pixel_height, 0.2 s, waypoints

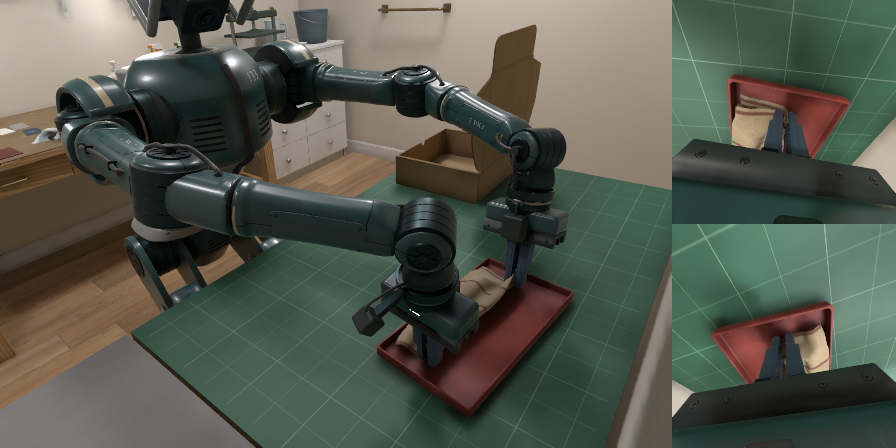R 97 443 422, 9 98 16, -69 -5 72, 7. L 264 441 573, -7 98 -17, 68 -8 -73, 6. Base. Camera 468, -3 49 87, 100 6 0

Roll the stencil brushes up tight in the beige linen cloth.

R429351025500500500499 L514276026500500500498 B500500500
